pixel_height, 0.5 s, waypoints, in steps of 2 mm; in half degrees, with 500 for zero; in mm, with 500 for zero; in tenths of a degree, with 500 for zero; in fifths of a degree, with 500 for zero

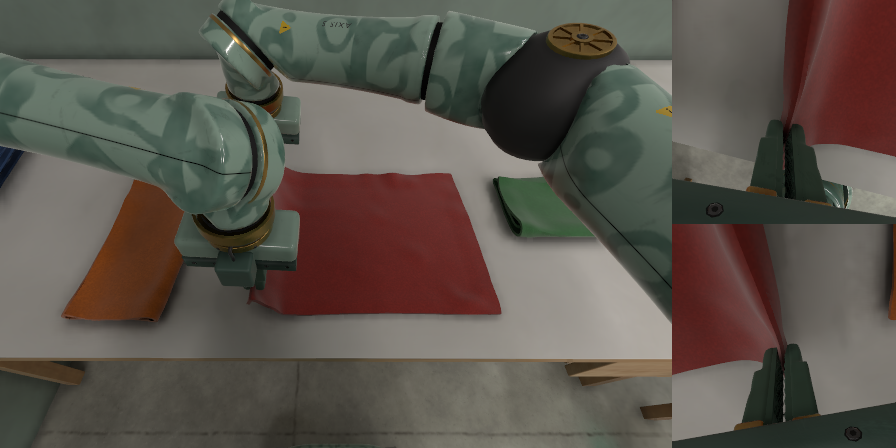R -116 355 387, -10 98 19, -99 -10 -2, 4. L -104 357 170, -10 100 1, 100 10 0, 4. Base. Head 0 54. Camera 1227, 0 81 58, 100 0 0

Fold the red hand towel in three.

R298139456499496514498 L290264452500500515499 B500500500 E500501
